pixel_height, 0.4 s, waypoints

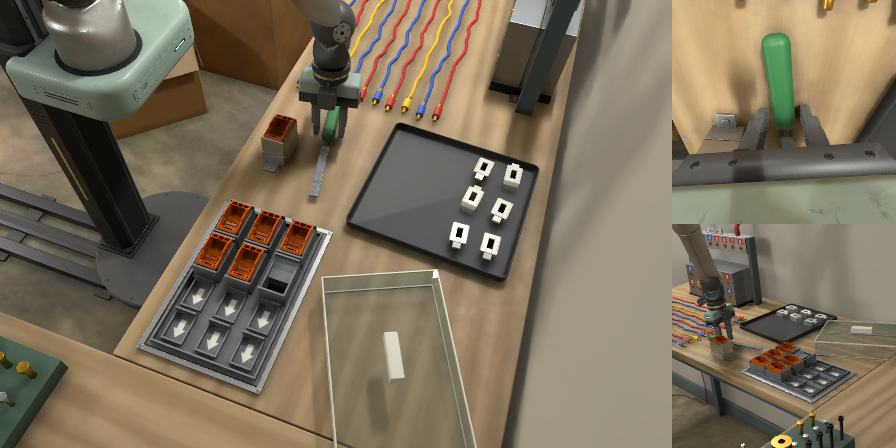R 1 794 785, -2 99 -13, 98 0 -17, 38. Base. Camera 814, 1 82 57, 100 -2 0

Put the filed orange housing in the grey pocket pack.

R316108082503505499500
